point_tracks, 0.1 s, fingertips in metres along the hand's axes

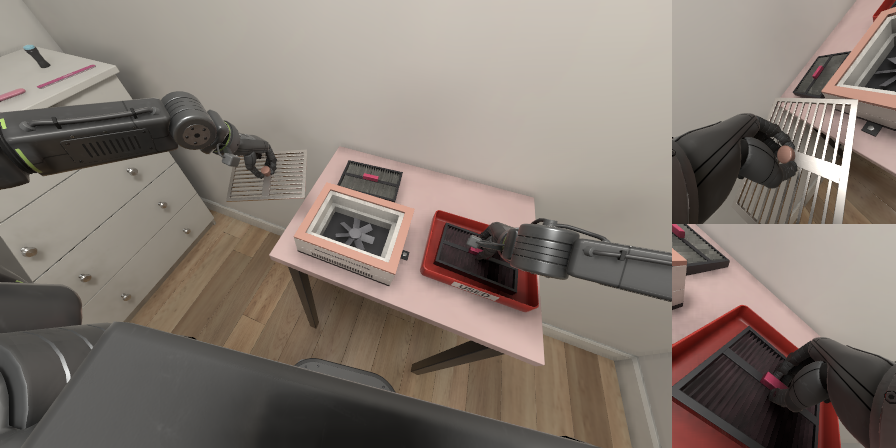R 329 61 551, -1 56 83, 44 -74 51, 11, tips 13 27 105, 20 49 106, 5 50 106, -9 36 47, -18 35 42. L -175 -124 586, 0 58 82, -62 64 -45, 10, tips 14 -31 103, 23 -55 105, 4 -51 105, -8 -36 47, -18 -35 43. Base. Camera 1324, 0 -57 -82
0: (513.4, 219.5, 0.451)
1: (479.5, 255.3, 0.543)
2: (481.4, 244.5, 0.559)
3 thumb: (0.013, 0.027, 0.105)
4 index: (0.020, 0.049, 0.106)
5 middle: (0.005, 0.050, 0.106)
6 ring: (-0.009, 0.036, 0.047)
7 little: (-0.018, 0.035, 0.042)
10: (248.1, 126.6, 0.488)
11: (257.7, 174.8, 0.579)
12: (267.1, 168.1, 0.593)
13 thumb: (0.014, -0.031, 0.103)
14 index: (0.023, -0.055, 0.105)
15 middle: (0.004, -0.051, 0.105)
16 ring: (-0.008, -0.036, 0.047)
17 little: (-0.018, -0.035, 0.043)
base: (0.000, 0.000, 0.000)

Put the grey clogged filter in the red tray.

0: (512.4, 206.7, 0.439)
1: (477.8, 246.4, 0.529)
2: (480.0, 234.1, 0.547)
3 thumb: (0.013, 0.024, 0.105)
4 index: (0.020, 0.052, 0.106)
5 middle: (0.005, 0.052, 0.106)
10: (247.8, 126.3, 0.487)
11: (259.1, 173.5, 0.581)
12: (265.4, 169.0, 0.590)
13 thumb: (0.014, -0.036, 0.101)
14 index: (0.020, -0.050, 0.104)
15 middle: (0.005, -0.050, 0.103)
16 ring: (-0.008, -0.035, 0.047)
